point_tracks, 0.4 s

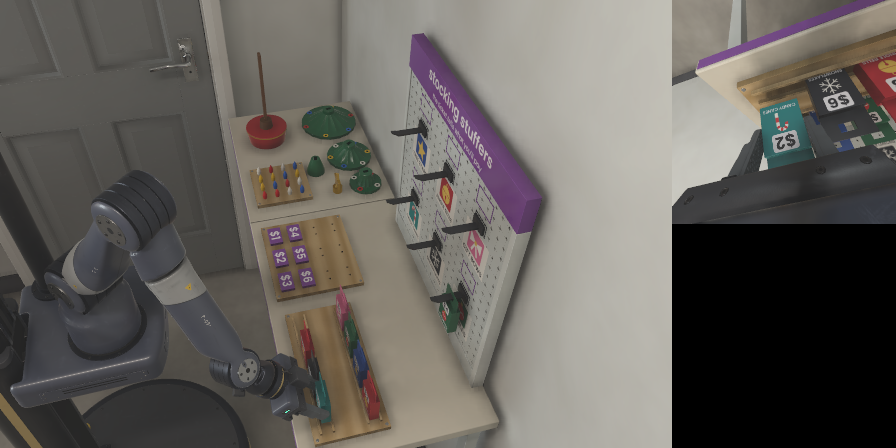R -35 347 1207, 63 44 64, -22 -68 70, 55. Base. Camera 1177, 0 -71 -71
0: (275.2, 381.8, 1.130)
1: (321.4, 415.6, 1.181)
2: (313.7, 382.1, 1.233)
base: (0.000, 0.000, 0.000)

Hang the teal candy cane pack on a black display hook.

0: (274.3, 338.2, 1.104)
1: (324.9, 376.3, 1.142)
2: (318.9, 345.8, 1.197)
